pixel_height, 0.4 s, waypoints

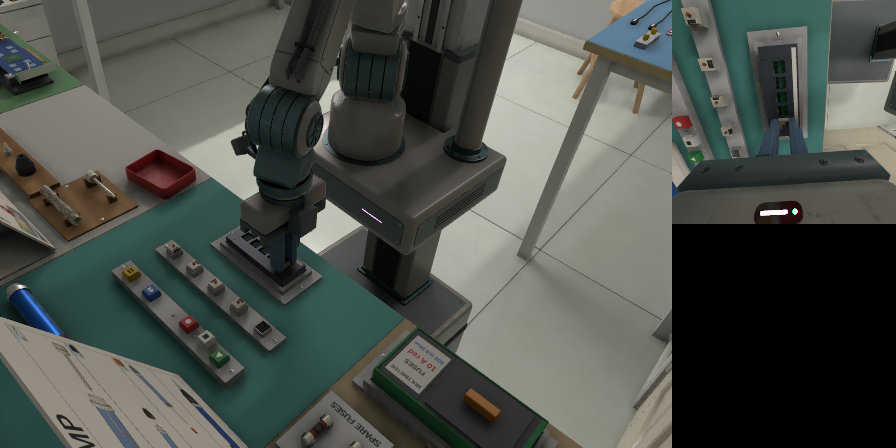R -35 570 548, 0 100 0, 67 0 74, 13. Camera 610, 5 67 74, 100 -7 0

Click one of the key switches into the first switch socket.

R283255043500500500493
